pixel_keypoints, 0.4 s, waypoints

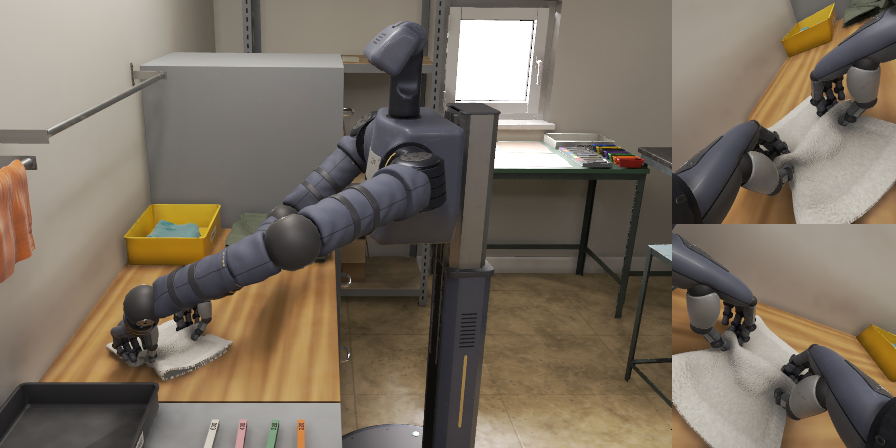R -318 243 1449, -16 96 21, -91 -23 34, 10, tips 16 40 122, 21 64 125, 4 65 124, -13 64 122, -27 63 109. L -387 274 1362, 6 87 49, 63 35 -70, 9, tips 17 -40 122, 21 -62 125, 4 -65 124, -13 -63 122, -28 -62 109. Base. Camera 731, 1 -94 -33

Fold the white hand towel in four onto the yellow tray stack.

R363567492359646495351642492t501509497i500493498m500498500r500498500l500500500 L300608488315680493310673489t500491497i500508498m500502499r500502500l500501500 B500500500
